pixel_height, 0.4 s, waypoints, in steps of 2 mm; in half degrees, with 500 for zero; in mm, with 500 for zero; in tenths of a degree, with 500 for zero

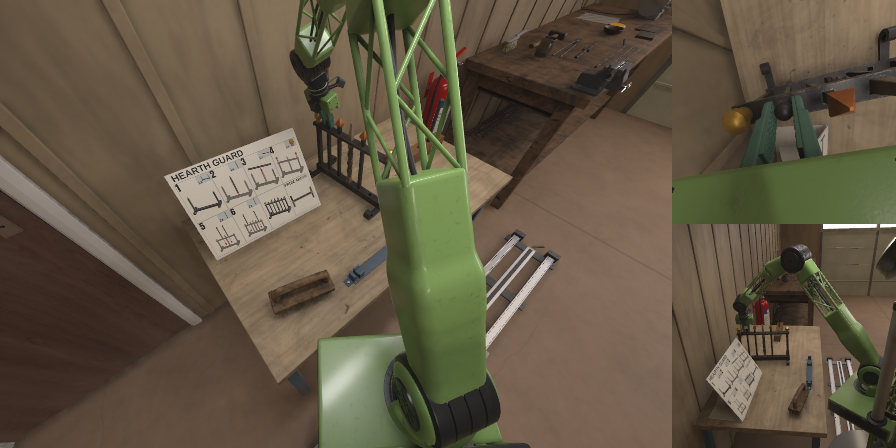R -24 510 866, 20 96 21, 72 0 -70, 21. Base. Camera 1488, 0 78 62, 100 0 0

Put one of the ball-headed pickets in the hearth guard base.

R328125488500500500515 B500500500
